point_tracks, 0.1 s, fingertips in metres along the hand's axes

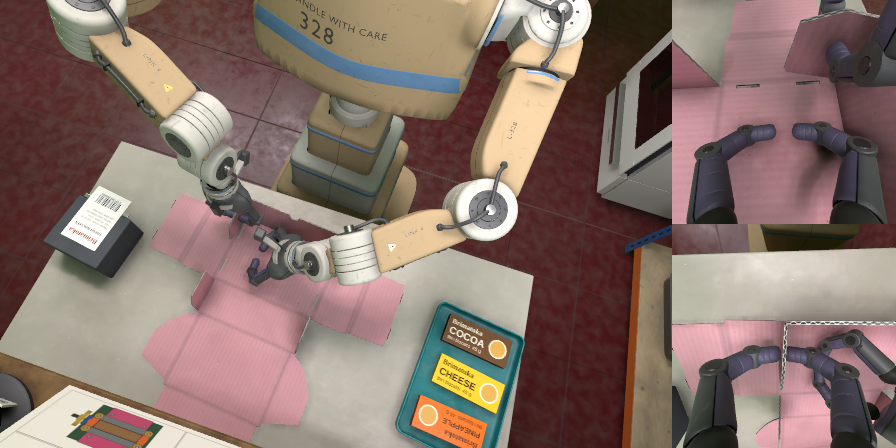R -196 -10 861, 0 38 92, 92 36 -15, 1, tips 0 -11 129, 0 7 131. L -166 64 880, -64 3 77, 39 -85 36, 16, tips 0 16 126, 0 -16 127. Base. Camera 854, 6 -36 -93
0: (224.9, 191.7, 0.750)
1: (234.5, 216.3, 0.863)
2: (243.6, 220.0, 0.860)
3 thumb: (0.000, -0.011, 0.129)
4 index: (0.000, 0.007, 0.131)
10: (287.5, 255.9, 0.788)
11: (259.3, 246.6, 0.886)
12: (251.4, 261.5, 0.873)
13 thumb: (0.000, 0.016, 0.126)
14 index: (0.000, -0.016, 0.127)
base: (0.000, 0.000, 0.000)

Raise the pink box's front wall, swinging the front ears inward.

0: (224.3, 192.3, 0.750)
1: (233.5, 216.8, 0.863)
2: (243.7, 220.9, 0.859)
3 thumb: (0.000, -0.013, 0.129)
4 index: (0.000, 0.009, 0.131)
10: (289.1, 256.8, 0.797)
11: (262.1, 246.4, 0.897)
12: (253.1, 263.6, 0.882)
13 thumb: (0.000, 0.019, 0.129)
14 index: (0.000, -0.018, 0.131)
